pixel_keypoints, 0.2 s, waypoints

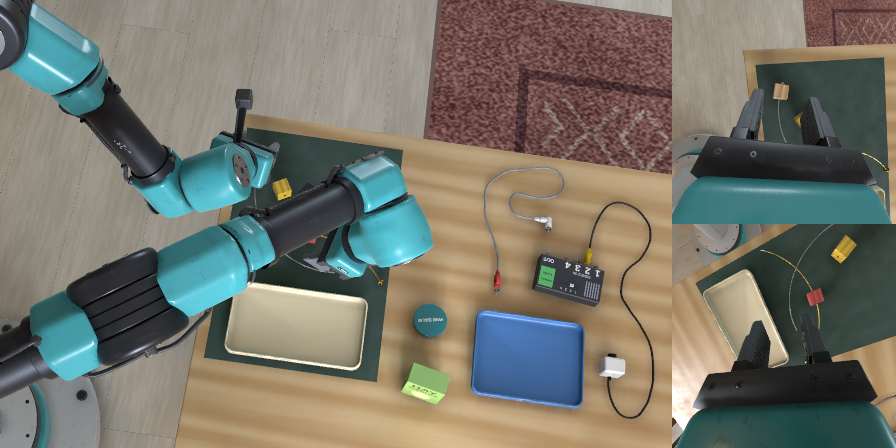R -19 35 1357, -54 12 83, 37 -86 36, 41. L -131 -123 1453, 21 -30 93, 93 36 -9, 48. Camera 2142, 6 -37 -93

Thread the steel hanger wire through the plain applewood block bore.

R531520500 L394409480436394482398371482
